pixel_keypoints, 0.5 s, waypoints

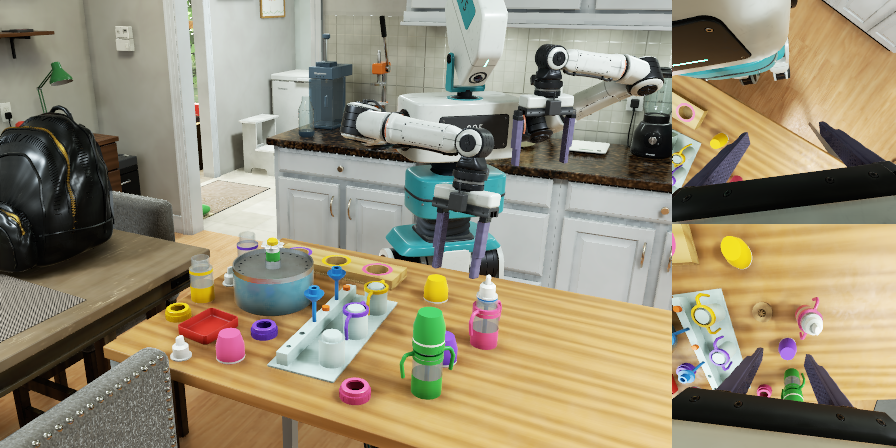R 249 90 1331, -11 97 19, 77 21 -60, 76. L 531 -168 1664, 0 94 34, 97 -7 22, 128. Base. Camera 715, 0 -94 -33

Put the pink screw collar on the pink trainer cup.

R560515479528597441574608458 L706334500 B500500500
